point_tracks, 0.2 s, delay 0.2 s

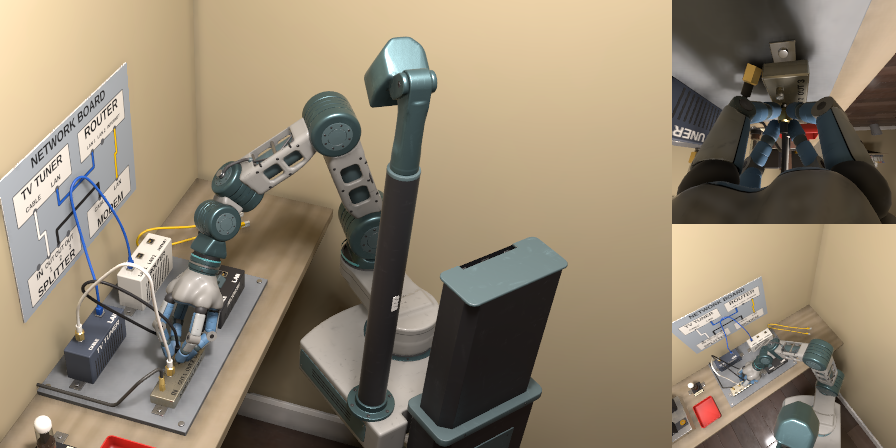R -300 242 1706, -29 96 6, 45 19 -87, 17, tips 0 -19 158, 18 0 158, 0 17 158, -17 0 158. Base. Camera 1312, 7 -79 -61
0: (195.5, 289.9, 1.699)
1: (174.9, 346.6, 1.722)
2: (180.7, 352.7, 1.690)
3: (0.000, -0.019, 0.158)
4: (0.018, 0.000, 0.158)
5: (0.000, 0.017, 0.158)
6: (-0.017, 0.000, 0.158)
base: (0.000, 0.000, 0.000)

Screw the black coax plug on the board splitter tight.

0: (211.5, 301.1, 1.679)
1: (180.2, 348.8, 1.715)
2: (177.8, 352.6, 1.695)
3: (0.000, -0.005, 0.151)
4: (-0.005, 0.000, 0.145)
5: (0.000, -0.003, 0.146)
6: (0.005, 0.000, 0.146)
